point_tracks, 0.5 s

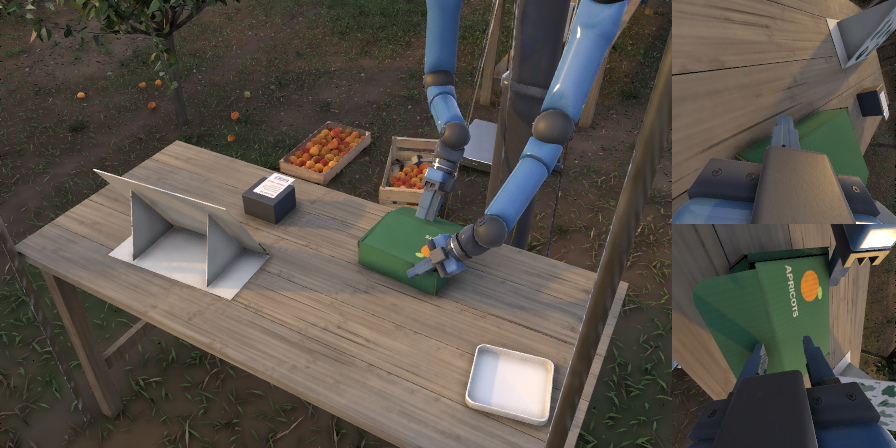R 242 -24 1661, -33 94 12, -49 -6 -87, 52. L 194 122 1545, -74 46 49, -34 -88 32, 0. Base. Camera 1120, -3 -79 -61
0: (440.7, 171.6, 1.647)
1: (430.0, 215.0, 1.692)
2: (420.2, 212.9, 1.629)
10: (452.7, 250.5, 1.486)
11: (411.2, 268.1, 1.548)
12: (414.3, 275.4, 1.542)
base: (0.000, 0.000, 0.000)

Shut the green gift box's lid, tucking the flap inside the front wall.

0: (439.6, 178.1, 1.667)
1: (430.2, 220.6, 1.715)
2: (420.3, 219.7, 1.652)
10: (452.6, 250.8, 1.488)
11: (411.3, 268.5, 1.551)
12: (414.4, 275.7, 1.544)
